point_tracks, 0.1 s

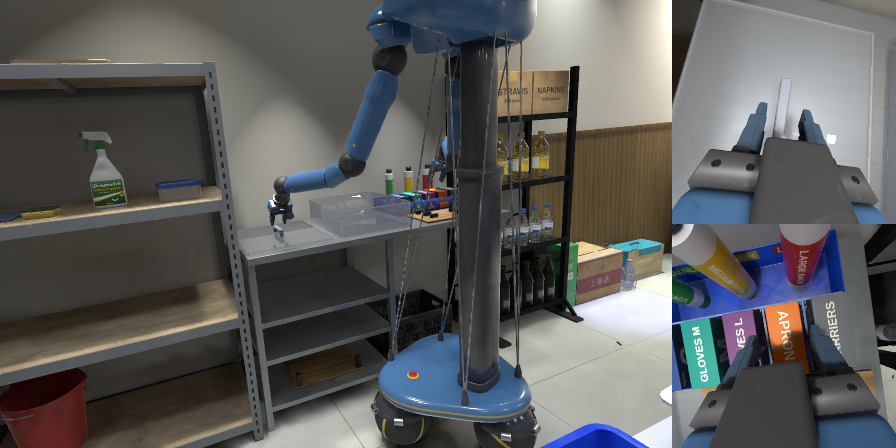R 530 -234 2147, -14 75 64, 91 -16 38, 69. L -254 -13 1769, -20 63 75, 92 -15 37, 45. Base. Camera 1234, -7 -97 -22
0: (441.1, 160.1, 2.070)
1: (427.3, 180.2, 2.131)
2: (441.0, 178.3, 2.164)
10: (279.7, 201.8, 1.679)
11: (284.3, 219.0, 1.780)
12: (270.0, 221.1, 1.757)
base: (0.000, 0.000, 0.000)

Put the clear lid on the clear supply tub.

0: (441.0, 160.1, 2.070)
1: (427.2, 180.3, 2.131)
2: (441.0, 178.3, 2.164)
10: (279.7, 207.1, 1.689)
11: (284.2, 223.9, 1.791)
12: (270.0, 226.1, 1.767)
